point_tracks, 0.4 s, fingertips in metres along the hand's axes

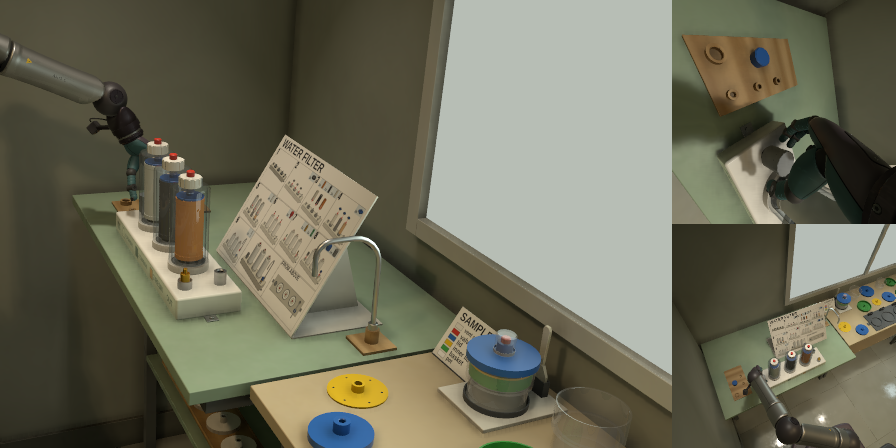R -432 -61 1937, 5 98 -17, 64 10 76, 59, tips 15 9 124, 24 83 125, 6 82 125, -10 41 61, -22 40 55. Base. Camera 744, 8 -93 -35
0: (146.4, 145.8, 1.958)
1: (132.5, 194.2, 1.907)
2: (160.5, 198.7, 1.967)
3 thumb: (0.015, 0.009, 0.124)
4 index: (0.024, 0.083, 0.125)
5 middle: (0.006, 0.082, 0.125)
6 ring: (-0.010, 0.041, 0.061)
7 little: (-0.022, 0.040, 0.055)
base: (0.000, 0.000, 0.000)

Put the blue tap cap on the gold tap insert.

0: (146.3, 143.5, 1.955)
1: (132.8, 191.9, 1.904)
2: (160.5, 196.3, 1.964)
3 thumb: (0.015, 0.010, 0.124)
5 middle: (0.006, 0.083, 0.126)
6 ring: (-0.010, 0.040, 0.066)
7 little: (-0.022, 0.039, 0.059)
